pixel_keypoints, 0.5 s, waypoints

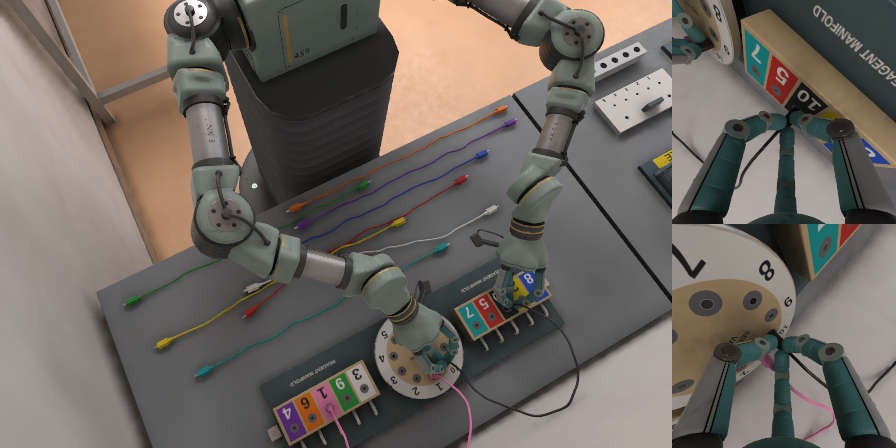R 208 263 937, 56 70 44, 49 15 -86, 7, tips 0 -17 147, 9 1 144, -8 2 143. L 354 158 976, -3 93 38, 2 -38 93, 7, tips 0 17 147, 8 -1 143, -9 -1 143. Base. Camera 1868, 0 -35 -94

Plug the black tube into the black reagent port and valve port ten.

R575644498599694503613706492t500502499i505508503m492509505 L684534499671607503677621494t500498500i506493503m495493503 B500500500
